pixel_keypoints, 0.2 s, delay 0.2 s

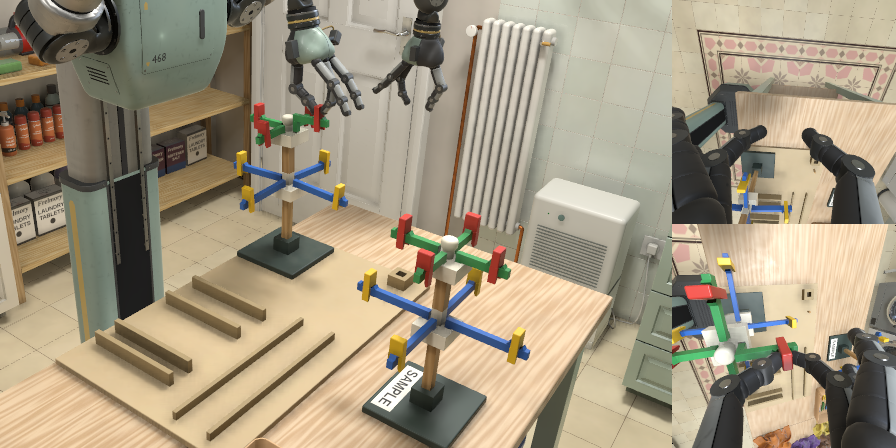R -34 -222 1371, 16 93 33, 83 6 -56, 4, tips 0 -9 142, 23 78 145, 0 12 146, -23 77 145. L 187 -281 1649, -7 88 46, 82 31 -48, 40, tips 0 30 145, 23 -103 129, 0 -28 147, -23 -99 132. Base. Camera 795, 6 -89 -46

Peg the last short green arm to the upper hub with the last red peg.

R470233502477329501485329503t500536473i500500500m500444445r500501500 L587237500593321499568311501t500500500i500500500m500500501r500496497 B500500500
